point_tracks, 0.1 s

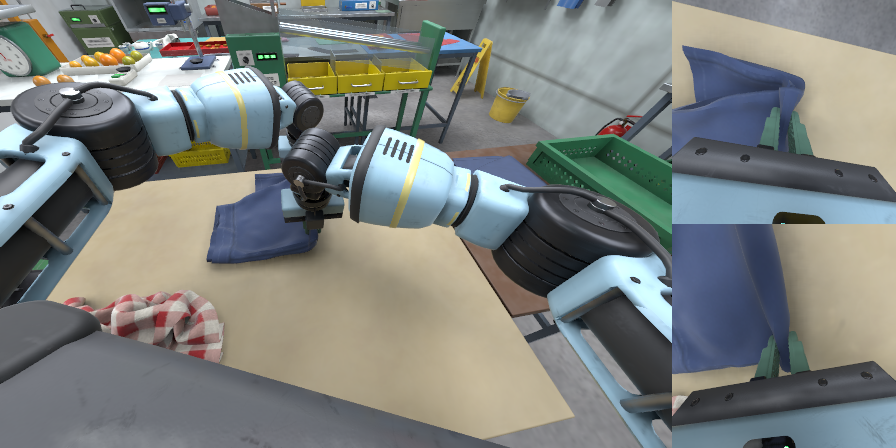R -52 9 509, -9 48 87, 98 -9 15, 14. L -89 -135 629, -9 48 87, 99 -8 14, 13. Base. Camera 444, 0 -64 -77
0: (311.8, 195.8, 0.404)
1: (304.5, 227.5, 0.506)
2: (319.4, 226.1, 0.512)
10: (301.5, 140.9, 0.524)
11: (309.1, 174.7, 0.631)
12: (297.4, 175.2, 0.627)
base: (0.000, 0.000, 0.000)

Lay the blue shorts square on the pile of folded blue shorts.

0: (311.3, 189.1, 0.392)
1: (304.4, 222.9, 0.494)
2: (317.5, 221.7, 0.499)
10: (300.8, 134.1, 0.513)
11: (307.6, 170.1, 0.619)
12: (297.0, 170.4, 0.615)
